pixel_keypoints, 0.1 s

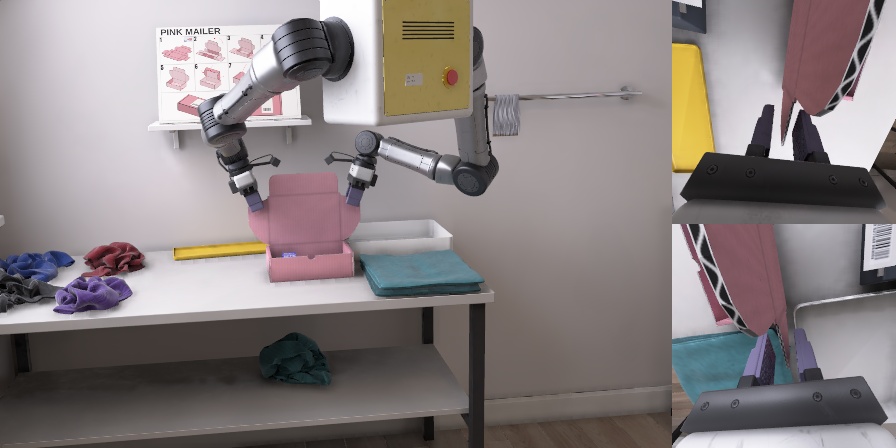R 47 -69 2246, -30 94 15, -13 -19 97, 26. L -229 -54 2213, 37 90 22, 11 20 -97, 25. Base. Camera 591, -3 -98 -21

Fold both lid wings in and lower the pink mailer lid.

R528405500515465502514461498 L404414500420473502420469498
